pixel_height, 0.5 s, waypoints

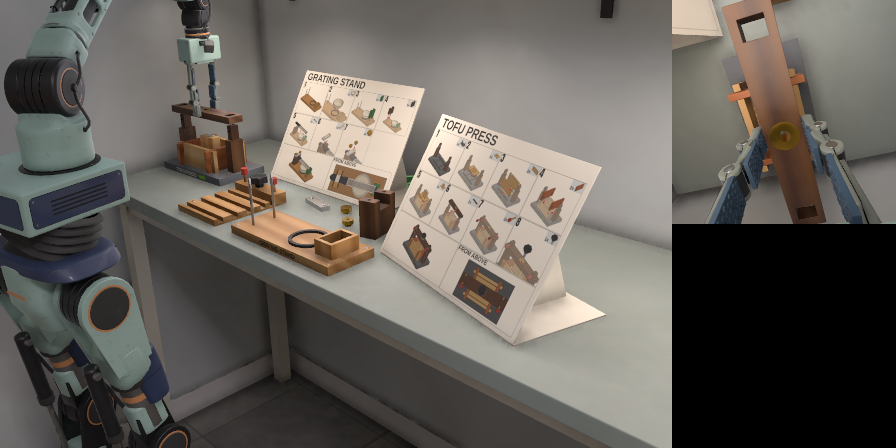R -369 422 1948, 0 100 -1, -72 0 -69, 43. Base. Camera 612, -2 37 93, 100 5 0

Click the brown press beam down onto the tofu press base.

R206107181501500500490
